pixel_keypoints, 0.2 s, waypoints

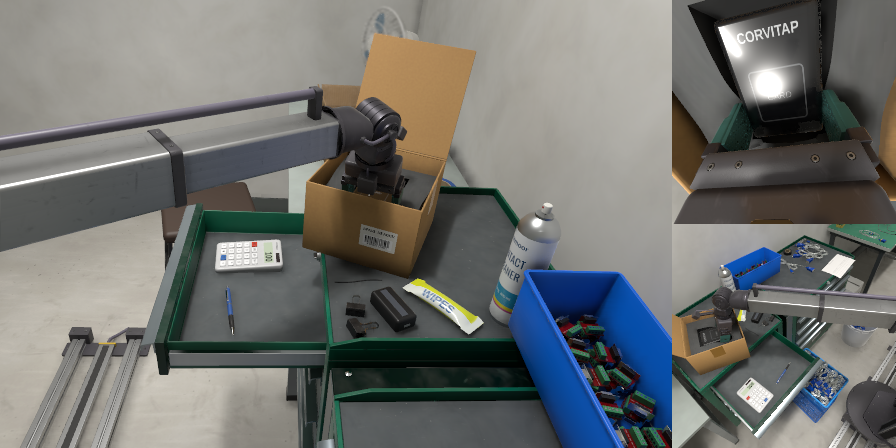R 71 -50 975, 2 66 75, 94 25 -24, 85. Camera 690, 9 -84 -54

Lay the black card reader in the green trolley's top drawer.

R540358475514425476561442479
